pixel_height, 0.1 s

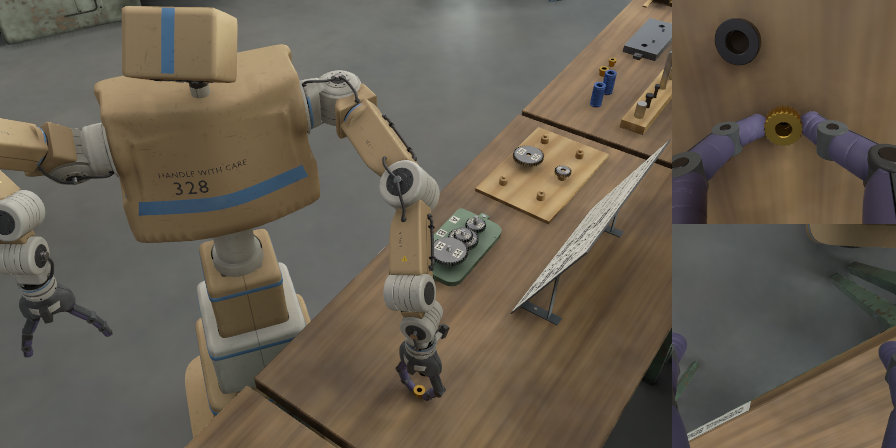R -578 1071 832, 0 100 0, 96 0 28, 126, tips 0 -74 146, 0 74 147. L 92 1291 838, 0 100 0, 78 0 -63, 20, tips 0 18 146, 0 -18 146. Base. Camera 1308, -4 69 72, 100 6 0

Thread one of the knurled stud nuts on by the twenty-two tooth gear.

R067340237 L419386030500500500485t500488495i500519493
